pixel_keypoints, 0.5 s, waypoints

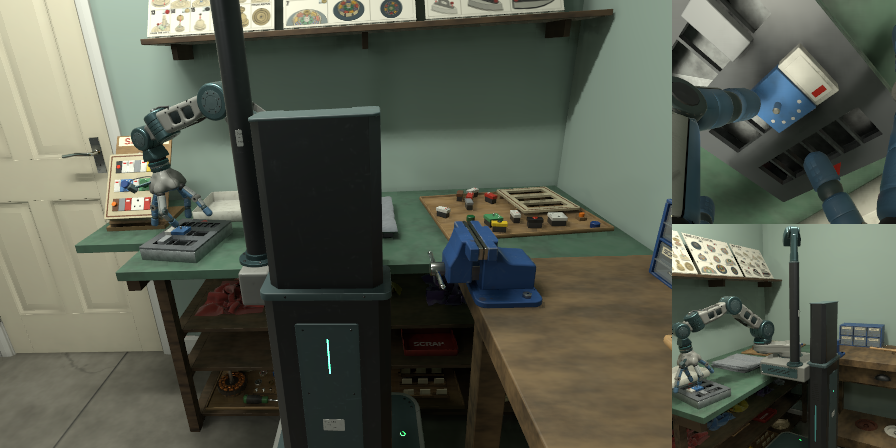R -489 -20 1338, 25 91 33, 23 -39 89, 53, tips 0 -36 157, 102 0 154, 0 36 157, -101 0 154. Base. Camera 539, -6 -93 -37

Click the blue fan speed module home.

R336440520343500517357485522t500500500i522500485m500501500r478500485 B500500500
